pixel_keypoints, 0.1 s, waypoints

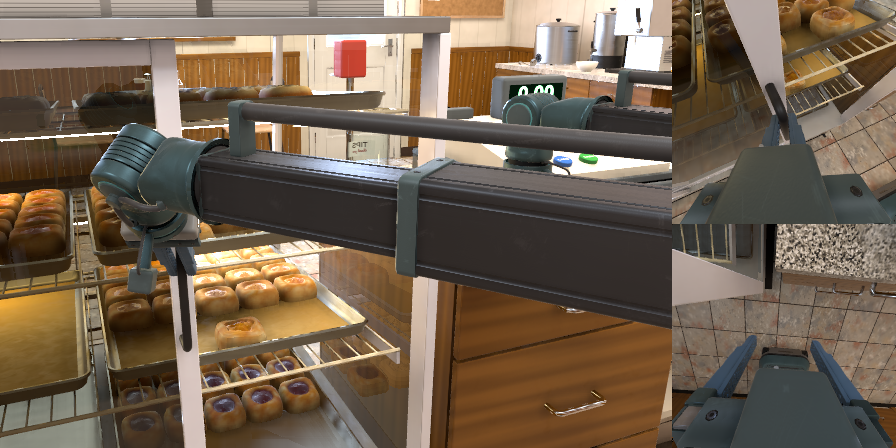R 282 71 998, 0 95 31, 92 -12 36, 80. L -199 55 829, -3 45 89, 100 -2 5, 12. Camera 1312, 0 -95 -31

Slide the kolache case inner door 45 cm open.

R686456500652574500705560500 L276508472309571475292572475
